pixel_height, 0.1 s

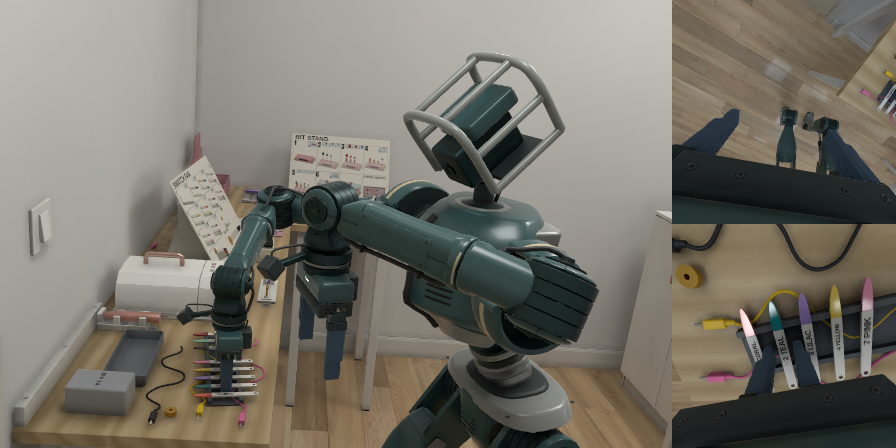R -160 687 1198, 0 100 -1, -20 0 98, 24. L 12 434 864, 0 100 0, -32 0 95, 110. Base. Camera 712, 2 28 96, 100 -9 0

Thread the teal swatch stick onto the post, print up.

R225380025500500500476 B500500500
